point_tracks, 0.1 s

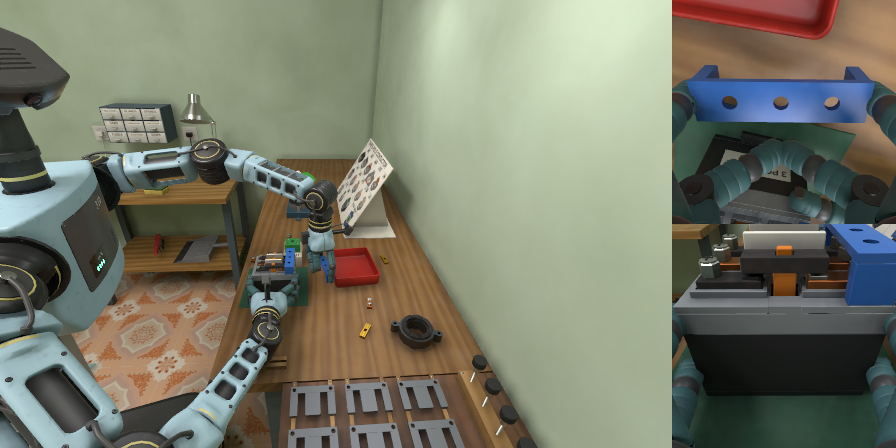R -166 160 822, -8 -36 93, 100 -2 8, 105, tips 19 -60 131, 19 61 132, -19 60 132, -19 -59 132. L -46 124 856, -4 87 49, 33 48 -82, 82, tips 19 48 131, 19 -51 131, -19 -6 124, -19 4 124. Base. Camera 582, 3 -88 -48
0: (267.1, 310.9, 0.711)
1: (249.0, 283.6, 0.817)
2: (296.3, 282.0, 0.827)
3: (0.019, -0.060, 0.131)
4: (0.019, 0.061, 0.132)
5: (-0.019, 0.060, 0.132)
6: (-0.019, -0.059, 0.132)
10: (319.1, 230.7, 0.797)
11: (323.8, 279.2, 0.814)
12: (313.4, 257.2, 0.898)
13: (0.019, 0.048, 0.131)
14: (0.019, -0.051, 0.131)
15: (-0.019, -0.006, 0.124)
16: (-0.019, 0.004, 0.124)
base: (0.000, 0.000, 0.000)

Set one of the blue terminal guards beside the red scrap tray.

0: (267.6, 313.3, 0.715)
1: (252.3, 286.0, 0.822)
2: (293.7, 284.6, 0.831)
3: (0.019, -0.015, 0.131)
4: (0.019, -0.008, 0.122)
5: (-0.019, -0.009, 0.122)
6: (-0.019, 0.008, 0.123)
10: (319.9, 241.5, 0.812)
11: (324.2, 287.1, 0.836)
12: (315.4, 267.9, 0.907)
13: (0.019, 0.002, 0.119)
14: (0.019, 0.017, 0.105)
15: (-0.019, 0.022, 0.103)
16: (-0.019, -0.023, 0.103)
